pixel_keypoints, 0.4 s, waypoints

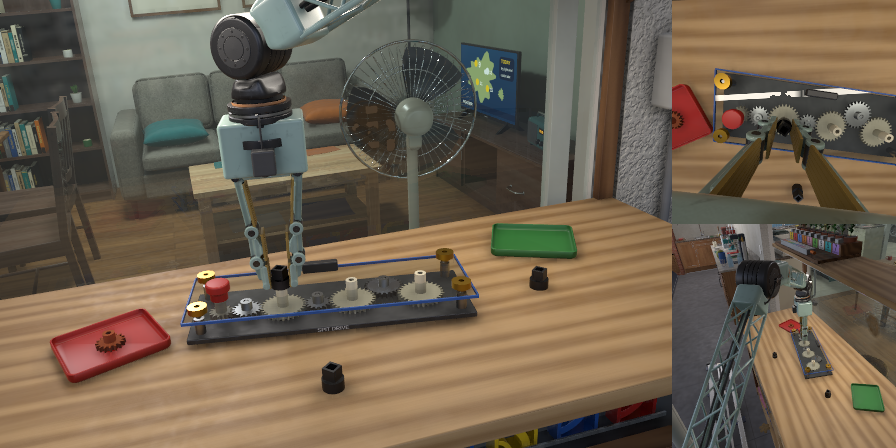R -88 71 969, 8 93 36, 99 -10 4, 28. Base. Camera 495, -7 -93 -36

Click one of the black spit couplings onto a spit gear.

R434465503436574503449572502 B500500500
